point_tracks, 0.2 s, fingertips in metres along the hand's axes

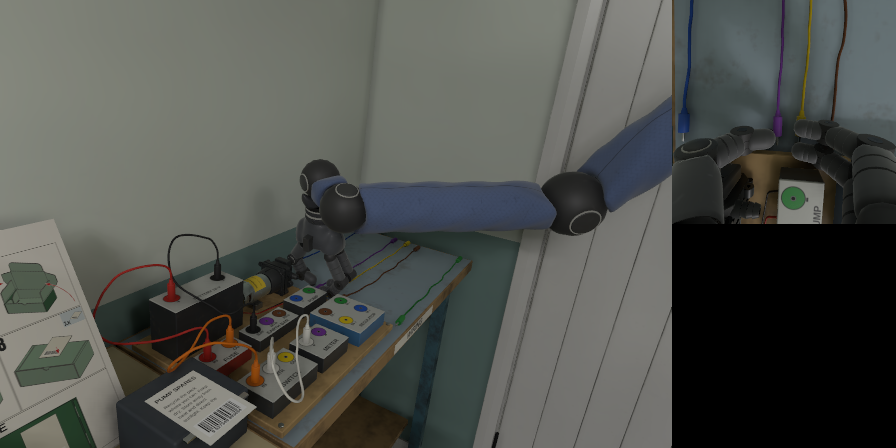R -37 139 1011, -2 86 52, 83 30 -46, 20, tips 0 -22 159, 15 21 160, -15 20 160. Base. Camera 1304, 8 -94 -33
0: (318.9, 240.4, 0.949)
1: (311.3, 282.1, 1.020)
2: (325.9, 288.7, 1.001)
3 thumb: (0.000, -0.022, 0.159)
4 index: (0.015, 0.021, 0.160)
5 middle: (-0.015, 0.020, 0.160)
base: (0.000, 0.000, 0.000)

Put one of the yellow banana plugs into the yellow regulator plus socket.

0: (320.7, 241.9, 0.954)
1: (313.0, 283.1, 1.026)
2: (327.4, 289.7, 1.007)
4 index: (0.015, 0.021, 0.161)
5 middle: (-0.015, 0.021, 0.160)
